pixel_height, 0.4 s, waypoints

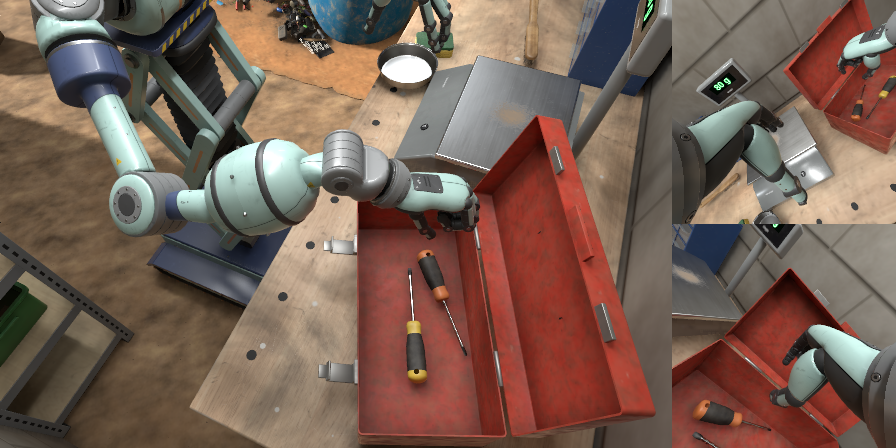R 150 595 354, 31 94 -14, 95 -30 9, 28, tips 14 17 124, 15 77 125, 6 43 74, -10 41 66. L 91 477 647, 0 100 0, -91 0 41, 96, tips 15 12 123, 21 -106 124, 4 -106 125, -13 -107 122. Camera 803, -3 85 52, 100 4 0

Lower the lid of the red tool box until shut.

R486204272501505451499t500500500i500500500m500500500r500500500 L402035326
